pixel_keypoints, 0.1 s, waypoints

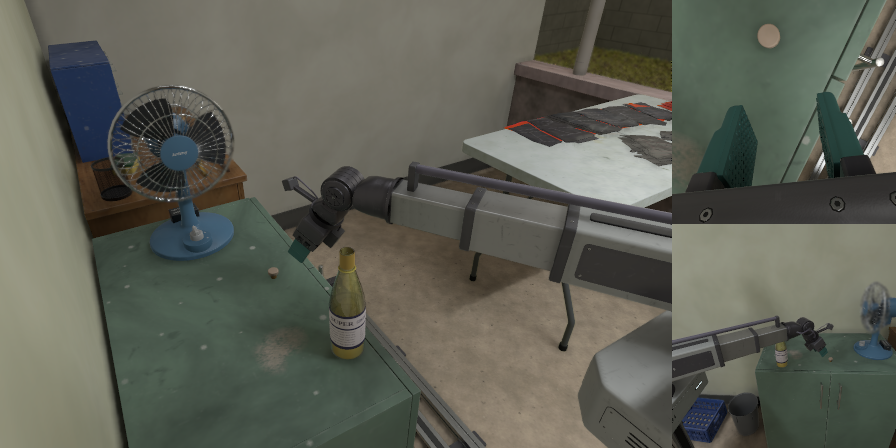R -65 46 945, -43 61 67, 47 -48 74, 47. Camera 650, -2 -84 -53

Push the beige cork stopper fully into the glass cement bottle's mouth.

R487479507456545506472521506
